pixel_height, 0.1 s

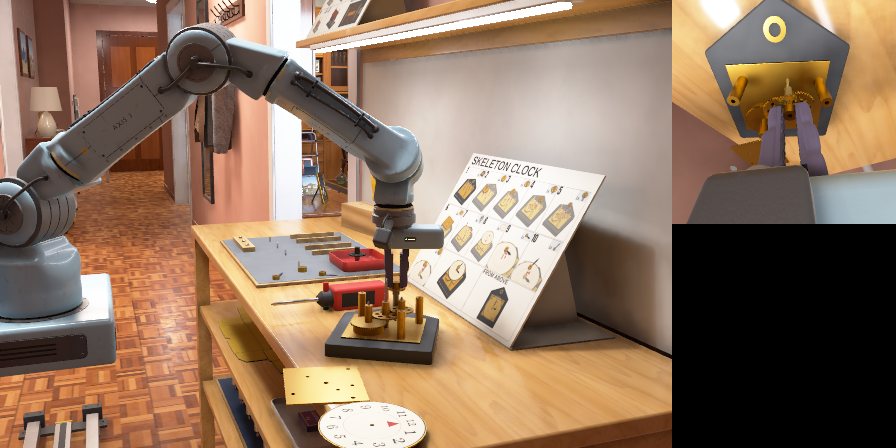R 92 292 1071, 0 100 0, 100 0 -3, 11. Base. Camera 387, 0 19 98, 100 0 0

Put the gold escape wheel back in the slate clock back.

R392288078500500500489
